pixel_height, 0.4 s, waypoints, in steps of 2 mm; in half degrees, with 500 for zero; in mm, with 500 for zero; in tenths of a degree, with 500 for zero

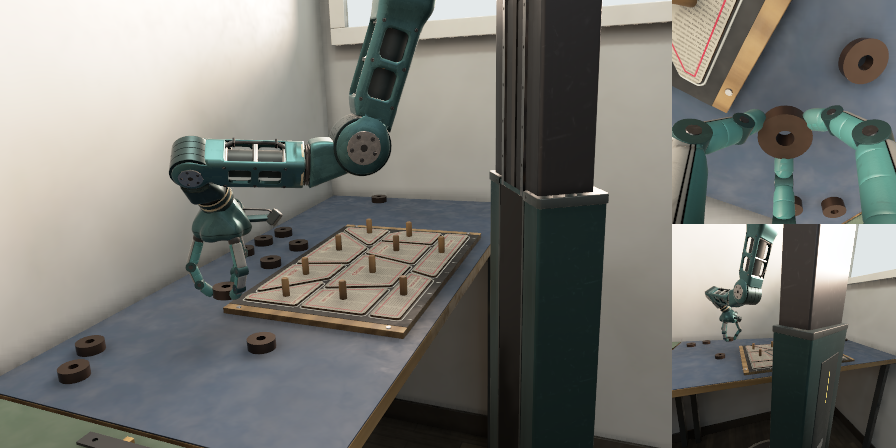R -217 386 1017, -3 100 -1, -35 -3 -93, 39, tips 0 -27 152, 24 14 152, -25 14 152. Base. Camera 1287, -2 27 96, 100 6 0

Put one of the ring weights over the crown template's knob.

R261261459500509501485t500528487i467481479m532481480 B500500500
